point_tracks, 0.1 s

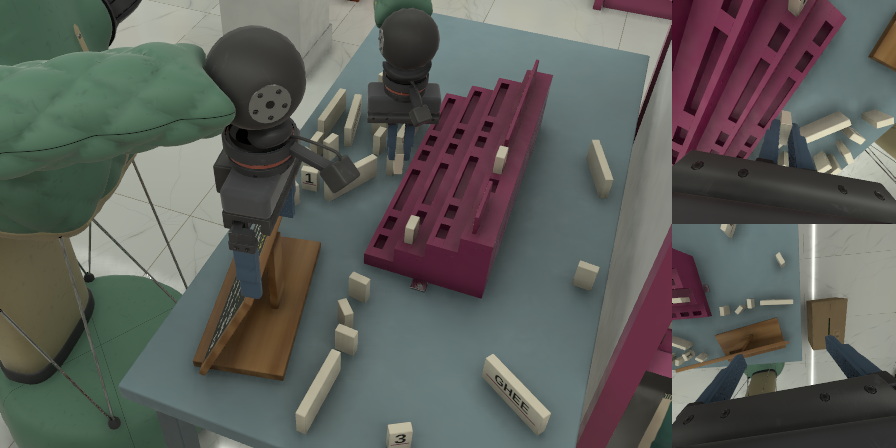R -71 22 787, -1 71 71, -24 68 -69, 110. L 104 -120 1222, -1 71 70, -100 -2 1, 13. Base. Camera 877, 0 -71 -70
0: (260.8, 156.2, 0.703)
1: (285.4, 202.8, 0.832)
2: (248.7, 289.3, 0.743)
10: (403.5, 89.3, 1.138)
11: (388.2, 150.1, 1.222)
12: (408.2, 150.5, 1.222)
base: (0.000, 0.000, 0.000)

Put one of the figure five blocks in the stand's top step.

0: (260.9, 157.2, 0.703)
1: (285.7, 203.5, 0.832)
2: (249.0, 290.2, 0.743)
10: (416.9, 86.9, 1.119)
11: (404.9, 150.3, 1.201)
12: (416.1, 147.6, 1.206)
